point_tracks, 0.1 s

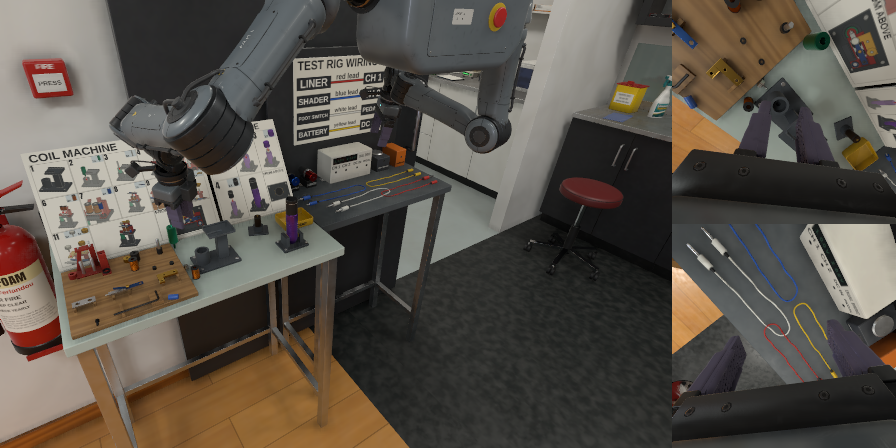R 146 -303 1343, -21 77 60, -17 -63 76, 94. L -373 -15 950, -10 71 70, 27 -65 70, 31. Base. Camera 1523, 5 -86 -51
0: (387.8, 101.5, 1.271)
1: (381.8, 142.8, 1.299)
2: (373.5, 127.6, 1.386)
10: (172.1, 177.9, 0.867)
11: (187.3, 210.3, 0.968)
12: (175.8, 223.7, 0.932)
base: (0.000, 0.000, 0.000)

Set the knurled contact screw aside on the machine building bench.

10: (169.5, 190.6, 0.887)
11: (184.5, 223.4, 0.984)
12: (180.2, 237.0, 0.946)
